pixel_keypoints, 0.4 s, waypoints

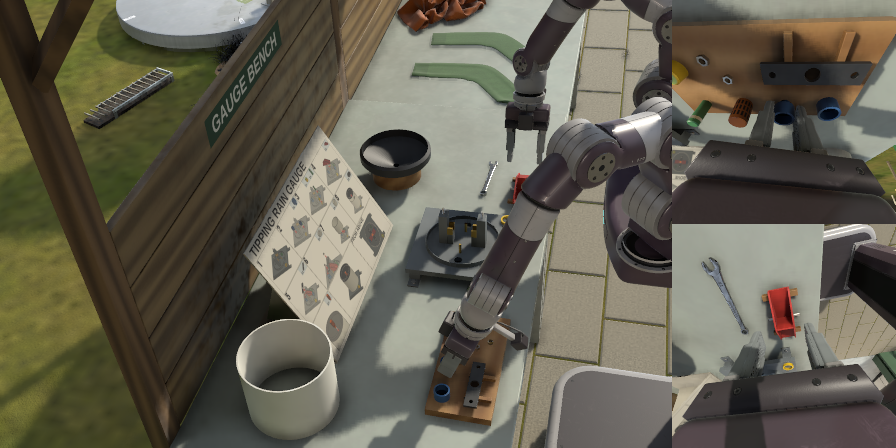R 437 -156 1967, 3 91 42, 95 10 -29, 56. L 213 257 1584, -20 64 74, -48 60 -64, 29. Base. Camera 1274, -11 -76 -64

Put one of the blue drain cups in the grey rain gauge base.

R690324500 L644607495621669501633649495 B500500500
